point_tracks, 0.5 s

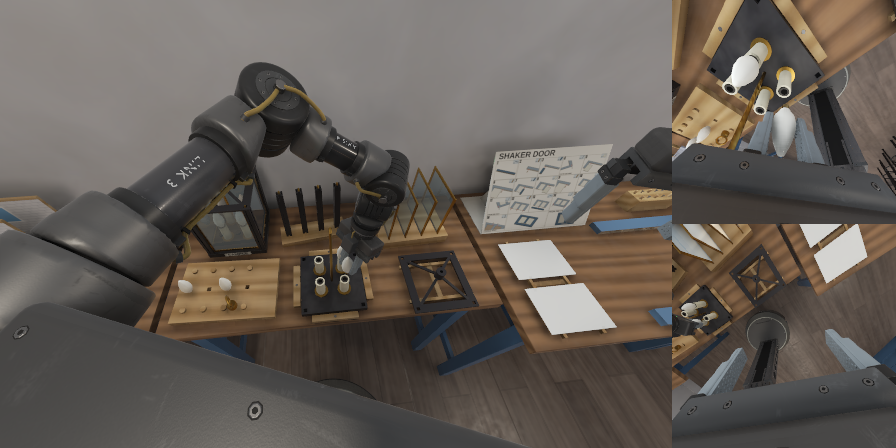R 392 -4 343, 0 62 79, 97 19 -15, 110. L 33 108 664, -24 75 61, 64 60 -48, 30. Base. Head 14 52. Camera 773, 0 -62 -79
0: (729.8, 144.0, 0.248)
1: (568.2, 210.9, 0.353)
2: (676.7, 229.1, 0.333)
10: (361.4, 230.5, 0.590)
11: (353.8, 270.3, 0.652)
12: (341.3, 257.4, 0.676)
base: (0.000, 0.000, 0.000)
head: (0.249, 0.907)

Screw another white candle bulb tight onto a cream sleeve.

0: (729.5, 143.8, 0.248)
1: (567.8, 210.8, 0.352)
2: (676.5, 229.1, 0.332)
10: (357.6, 238.5, 0.619)
11: (350.3, 275.3, 0.681)
12: (339.5, 264.0, 0.703)
